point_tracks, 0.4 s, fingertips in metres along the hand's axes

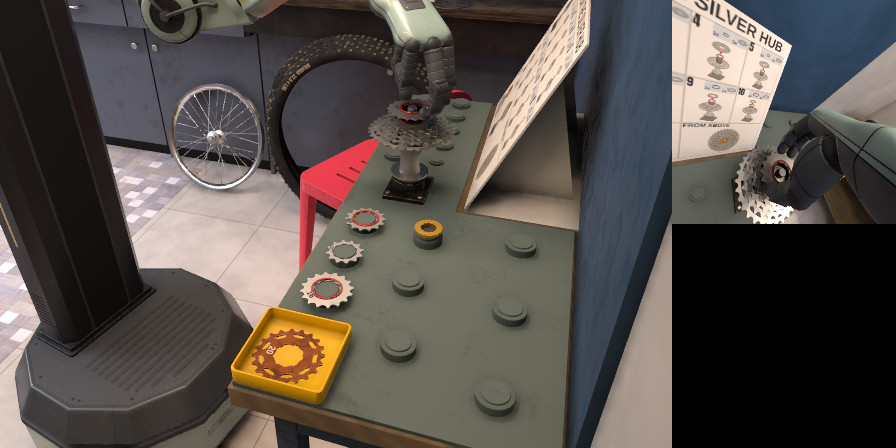R 123 -189 911, 0 83 56, 44 50 -75, 49, tips 20 22 149, 30 88 150, 8 94 150, -13 51 68. Camera 530, -3 -82 -57
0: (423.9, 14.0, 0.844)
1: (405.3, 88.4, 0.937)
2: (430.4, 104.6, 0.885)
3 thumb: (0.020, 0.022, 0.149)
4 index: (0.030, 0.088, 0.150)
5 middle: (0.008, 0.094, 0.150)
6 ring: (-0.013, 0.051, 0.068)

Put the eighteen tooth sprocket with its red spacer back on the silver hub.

0: (423.4, 17.0, 0.846)
1: (407.4, 92.5, 0.933)
2: (427.1, 105.3, 0.893)
3 thumb: (0.021, 0.034, 0.147)
4 index: (0.030, 0.086, 0.149)
5 middle: (0.008, 0.086, 0.149)
6 ring: (-0.013, 0.050, 0.068)
